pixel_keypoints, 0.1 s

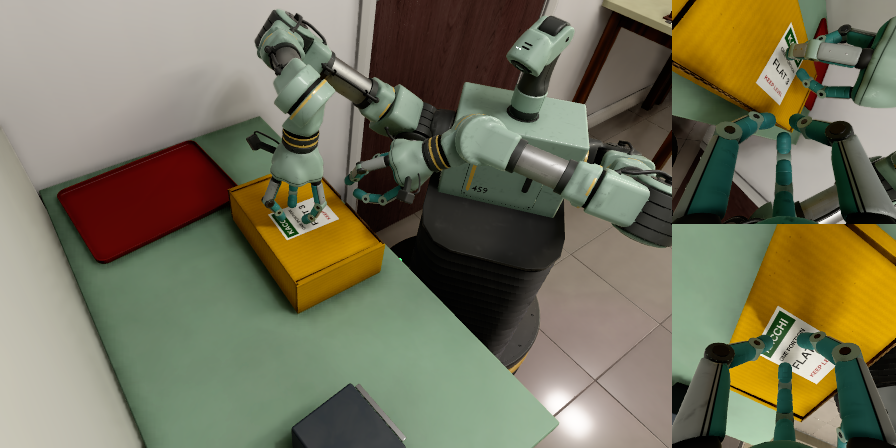R -81 -25 920, -14 72 68, 83 -29 48, 35, tips 0 -23 147, 23 12 148, -23 15 148. L 39 -79 930, -82 25 52, -57 -21 -79, 18, tips 0 16 147, 16 -11 148, -14 -8 146. Base. Camera 768, 4 -69 -73

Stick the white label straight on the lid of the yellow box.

R468408517450490517473478514t500500500i498500499m503497499 L589401494526428497535435492t500500500i498502499m500500500 B500500500
